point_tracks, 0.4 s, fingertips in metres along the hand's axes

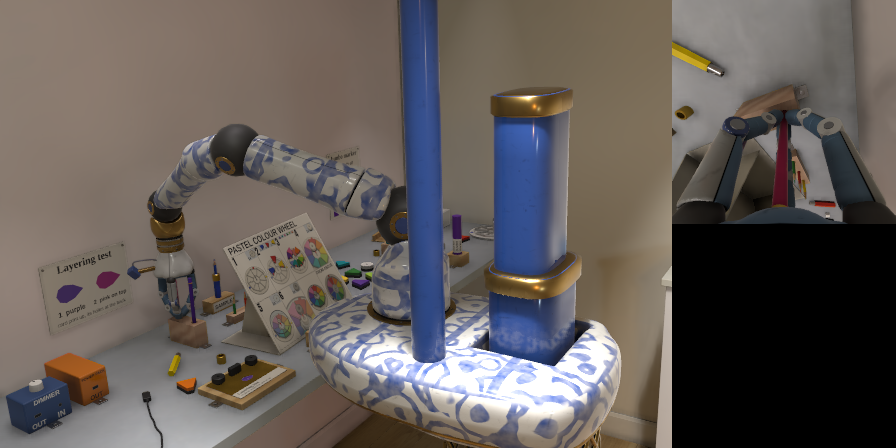R -359 200 1569, 7 97 25, -4 -25 97, 2, tips 0 -9 146, 8 5 146, -7 4 146. Base. Camera 644, -6 -96 -26
0: (171.7, 260.6, 1.539)
1: (177.4, 312.3, 1.559)
2: (179.1, 308.7, 1.580)
3 thumb: (0.000, -0.009, 0.146)
4 index: (0.008, 0.005, 0.146)
5 middle: (-0.007, 0.004, 0.146)
base: (0.000, 0.000, 0.000)

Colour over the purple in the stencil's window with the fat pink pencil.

0: (167.3, 238.2, 1.524)
1: (171.4, 293.8, 1.524)
2: (176.5, 284.3, 1.585)
3 thumb: (0.000, 0.023, 0.123)
4 index: (-0.028, -0.018, 0.108)
5 middle: (0.028, -0.016, 0.109)
